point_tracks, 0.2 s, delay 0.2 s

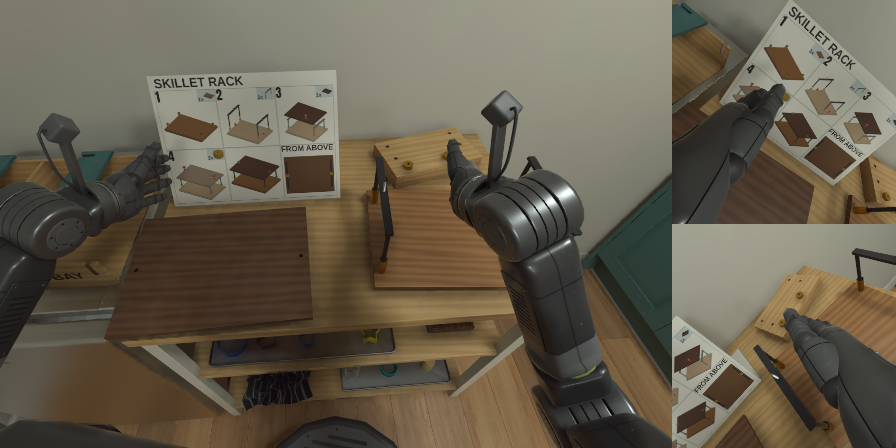R 118 -74 514, -69 -10 72, 71 -31 64, 28, tips 55 104 74, 27 142 99, 5 153 102, -17 145 97, -39 121 88. L -245 -77 556, 77 -10 63, 61 39 -69, 30, tips 56 -104 74, 27 -143 97, 5 -154 102, -17 -142 102, -39 -120 88. Base. Head 10 50. Camera 1118, 0 -64 -77
0: (487.3, 176.3, 0.428)
1: (400.8, 180.0, 0.498)
2: (417.9, 173.4, 0.529)
3: (0.055, 0.104, 0.074)
4: (0.027, 0.142, 0.099)
5: (0.005, 0.153, 0.102)
6: (-0.017, 0.145, 0.097)
7: (-0.039, 0.121, 0.088)
10: (107.4, 178.9, 0.481)
11: (196.8, 182.6, 0.539)
12: (187.8, 174.1, 0.573)
13: (0.056, -0.104, 0.074)
14: (0.027, -0.143, 0.097)
15: (0.005, -0.154, 0.102)
16: (-0.017, -0.142, 0.102)
17: (-0.039, -0.120, 0.088)
base: (0.000, 0.000, 0.000)
head: (0.171, 0.876)

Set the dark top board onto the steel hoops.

0: (415.7, 186.6, 0.452)
1: (336.5, 188.0, 0.505)
2: (353.5, 184.3, 0.542)
3: (0.056, 0.104, 0.074)
4: (0.027, 0.143, 0.097)
6: (-0.018, 0.145, 0.097)
7: (-0.040, 0.123, 0.085)
10: (68.0, 211.6, 0.486)
11: (160.0, 205.0, 0.535)
12: (155.2, 199.4, 0.574)
15: (0.005, -0.153, 0.102)
16: (-0.017, -0.145, 0.098)
17: (-0.040, -0.123, 0.085)
